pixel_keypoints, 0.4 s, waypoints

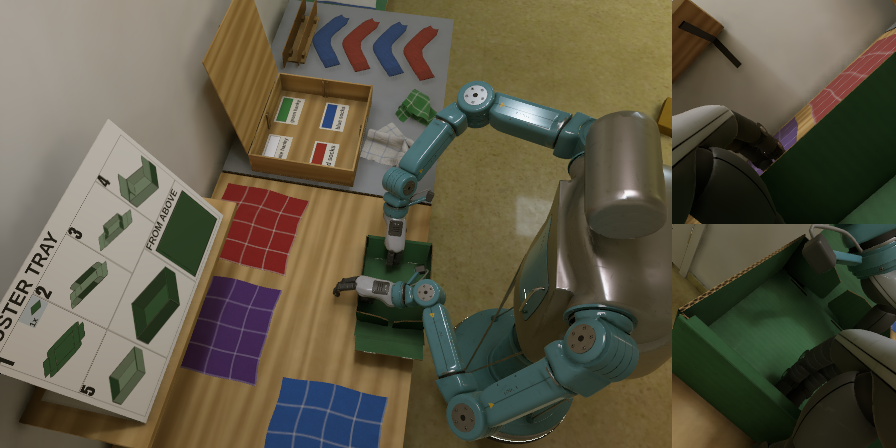R 162 74 1397, 1 42 91, -15 90 -41, 42, tips 15 19 124, 21 76 125, 4 76 125. L 42 187 1320, -49 37 79, 85 40 34, 60, tips 16 -11 121, 21 -86 125, 4 -86 125. Base. Camera 1256, 0 -52 -85

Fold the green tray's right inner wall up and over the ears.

R560511501558524500556551503t500508500i500500500m500500500 L540588506530617507500597504t498516499i500500500m500500500
